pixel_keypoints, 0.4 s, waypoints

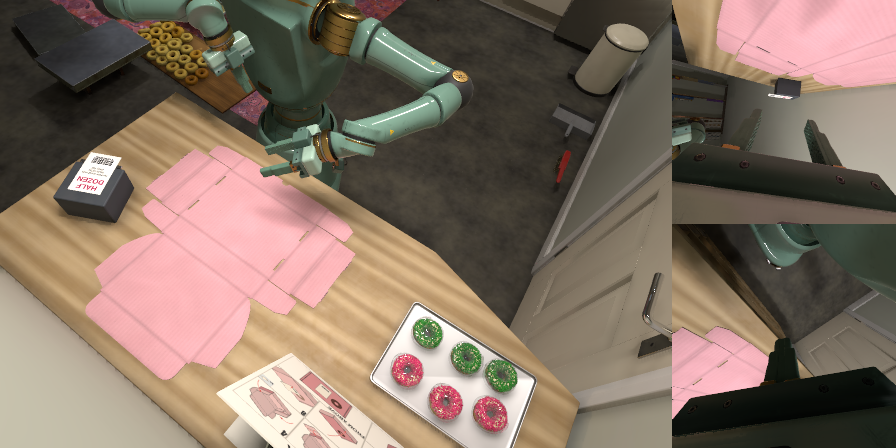R -231 -355 1047, 29 58 76, 79 -60 16, 0. L -148 -140 896, -94 17 30, -5 79 -61, 60. Base. Camera 873, 8 -52 -85

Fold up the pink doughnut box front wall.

R397231497411300499416292504 L424390438395440517415404507 B500500500
